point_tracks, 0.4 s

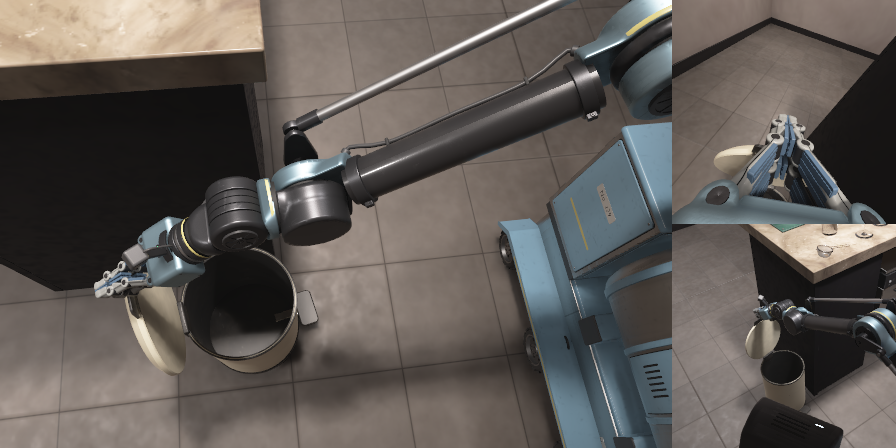R -336 97 773, -81 43 40, -32 -89 32, 0. Camera 1427, 6 -36 -93
0: (168.1, 254.2, 0.726)
1: (115.9, 292.5, 0.770)
2: (113.5, 280.3, 0.776)

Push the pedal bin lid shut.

0: (157.6, 263.0, 0.741)
1: (106.6, 300.1, 0.785)
2: (104.3, 287.9, 0.791)
